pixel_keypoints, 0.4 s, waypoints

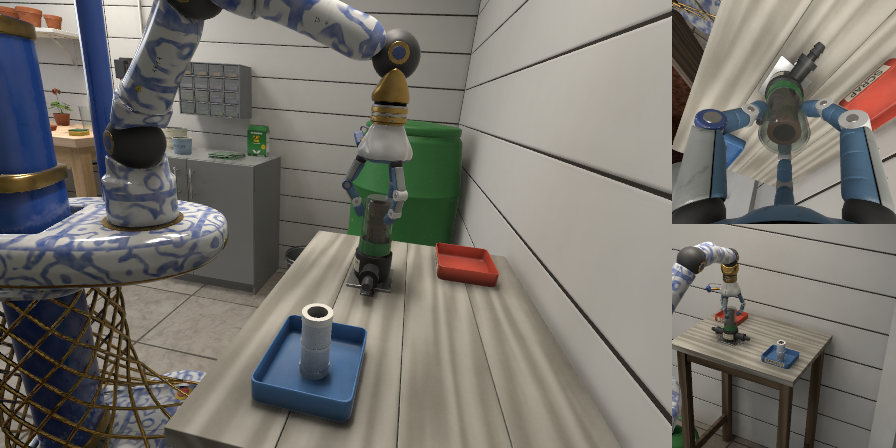R 75 -23 628, -7 94 32, 99 10 -5, 47, tips 0 -30 146, 26 16 146, -29 18 146. Camera 1150, 7 -94 -32

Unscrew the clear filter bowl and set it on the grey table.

R549376500532482465547474533t500530486i468478480m536480479
